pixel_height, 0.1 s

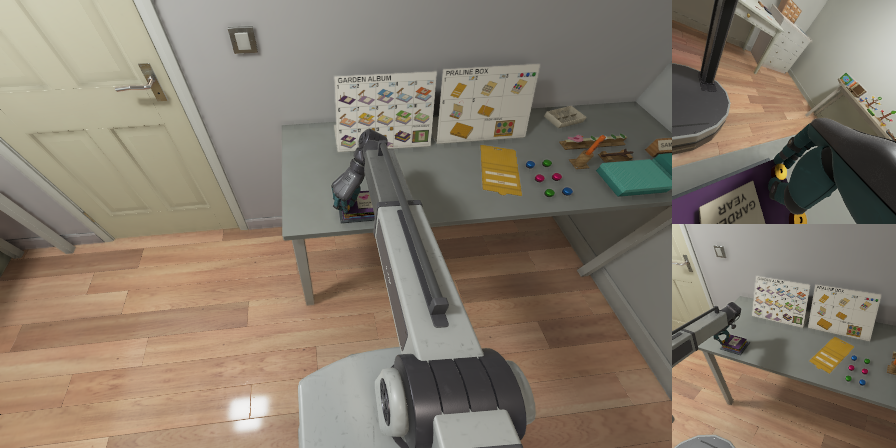R 38 806 635, 0 100 1, -74 1 -67, 19, tips 16 29 122, 23 62 123, 7 66 122, -8 32 78, -18 32 70. Base. Camera 864, 0 82 57, 100 0 0

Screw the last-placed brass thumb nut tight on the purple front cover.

R346205058499473500495t500503500i500500500m500496500r500500499l500500500 B500500500
